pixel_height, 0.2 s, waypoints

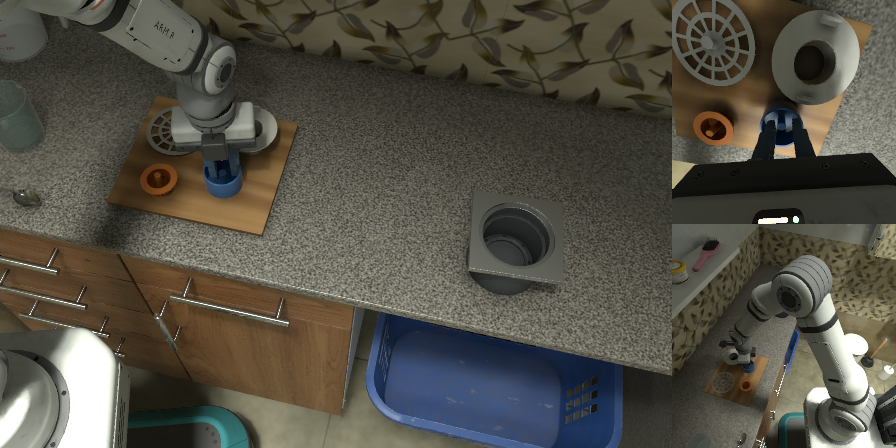R -152 810 565, 0 100 -1, 100 0 9, 21. Camera 861, 2 87 50, 100 -2 0

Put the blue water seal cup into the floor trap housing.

R224172038500500500500
